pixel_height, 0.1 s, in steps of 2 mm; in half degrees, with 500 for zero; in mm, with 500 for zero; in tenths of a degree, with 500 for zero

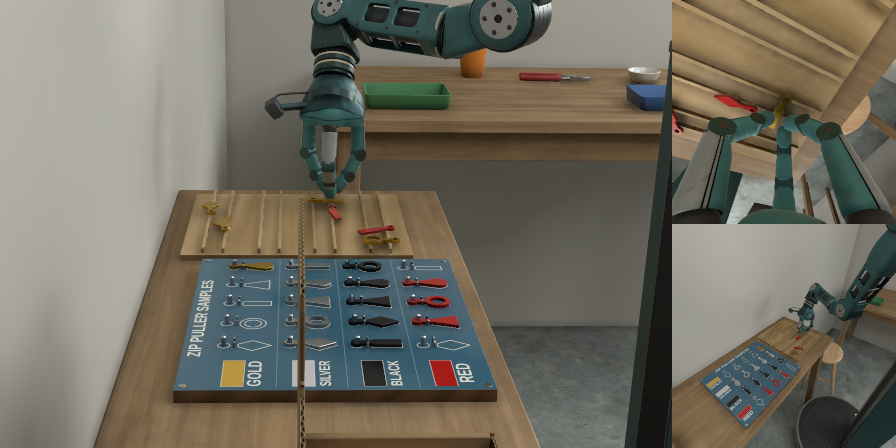R 0 463 1519, 0 100 0, 8 0 100, 9, tips 0 -22 153, 7 4 152, -7 4 152. Base. Camera 1302, 1 33 95, 100 -2 0

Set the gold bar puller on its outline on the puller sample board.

R330186417500500500498t500500500i499499499m502499499 B500500500
